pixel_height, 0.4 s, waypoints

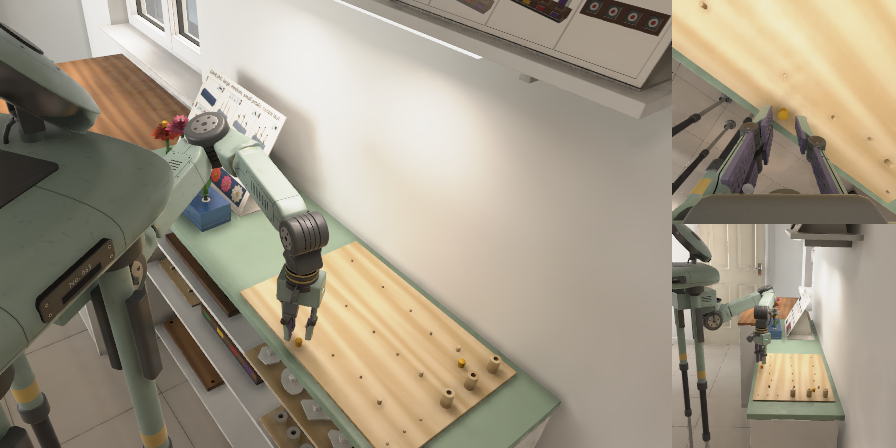R -15 819 751, 0 100 0, 98 0 -22, 28. Base. Camera 878, 4 59 81, 100 -7 0

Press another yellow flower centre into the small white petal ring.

R299330054500500499500 B500500500
